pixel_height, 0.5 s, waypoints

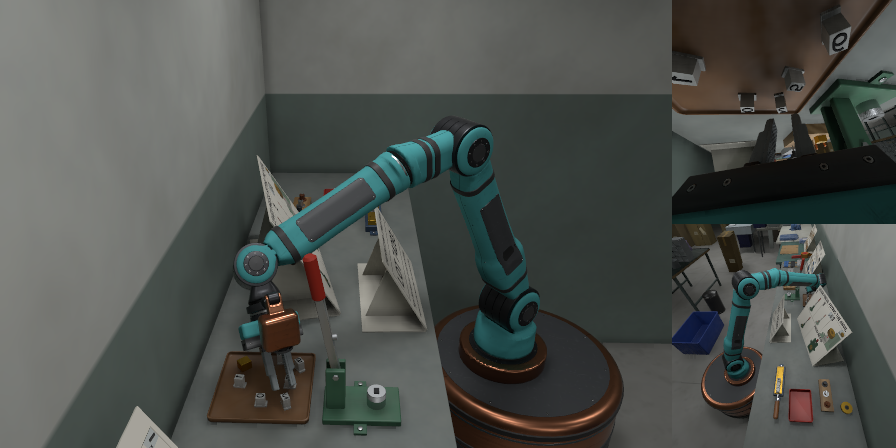R -106 739 805, 26 77 -59, 92 0 40, 22. Base. Camera 795, 0 45 89, 100 1 0

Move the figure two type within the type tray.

R284394029 B500499500
